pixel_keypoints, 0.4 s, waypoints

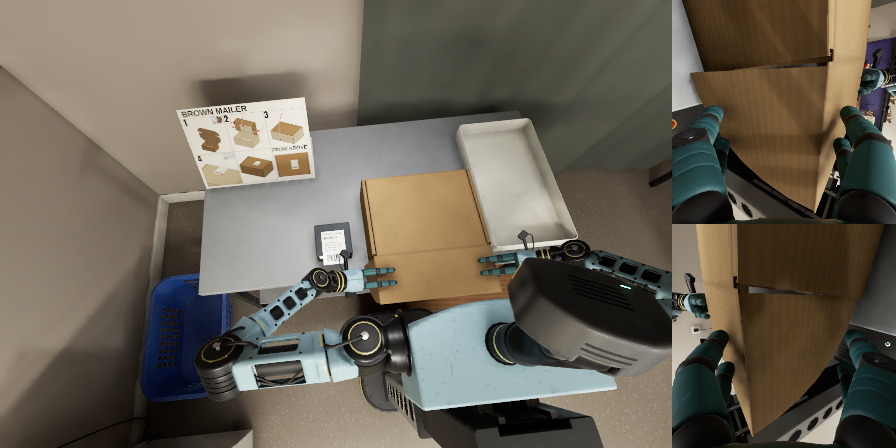R 470 133 965, -82 22 53, 57 14 81, 111, tips 18 -61 133, 19 66 131, -19 65 131, -19 -62 133. L 128 169 961, 83 4 55, 54 -25 -80, 112, tips 19 62 133, 19 -66 131, -19 -66 131, -19 62 133. Base. Camera 1060, -3 -37 -93

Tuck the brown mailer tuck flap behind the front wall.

R697558478648566474655568484t500496498i500499500m500499500r500498499 L511588477557581482530588476t500504499i500501500m500501500r500504499 B500499500
